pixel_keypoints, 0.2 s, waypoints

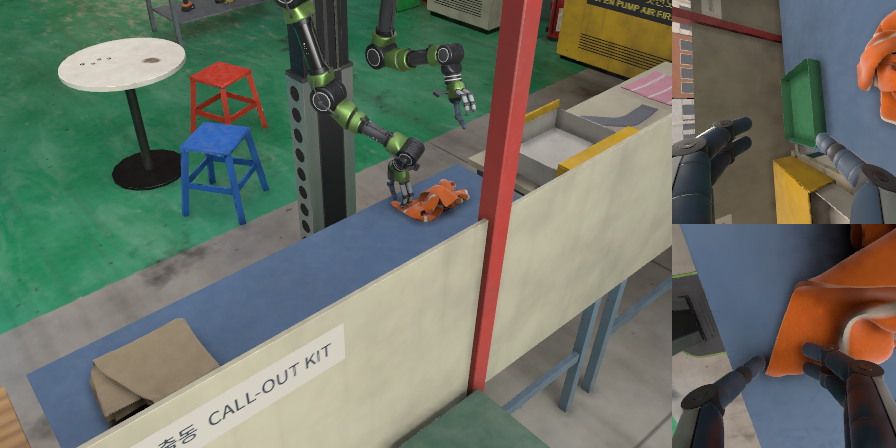R 232 -90 2345, 8 83 56, 54 44 -72, 40, tips 0 -29 146, 12 28 147, -12 28 147. L 451 -370 2214, 24 86 -45, -7 48 87, 70, tips 0 44 146, 12 -43 147, -12 -43 146. Base. Camera 1367, -4 -80 -60

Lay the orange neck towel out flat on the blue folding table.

R561422502558460501566468504t500501500i500499500m500500500 L617299500626352502633325498t500500500i500500500m500500500 B500500500
